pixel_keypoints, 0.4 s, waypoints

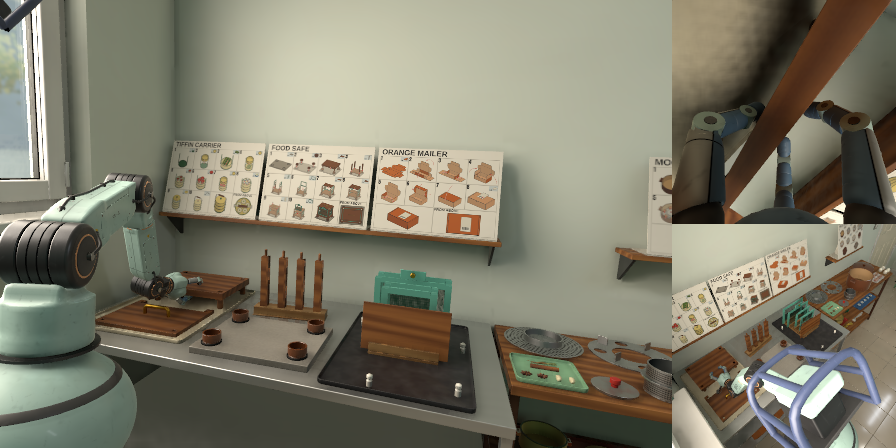R -546 235 1519, 20 17 97, 11 -98 15, 49, tips 0 -33 147, 28 16 147, -28 16 146. Base. Camera 533, 5 -99 -14

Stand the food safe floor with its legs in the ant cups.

R341592518359601520361578515t500505500i495497500m504498500
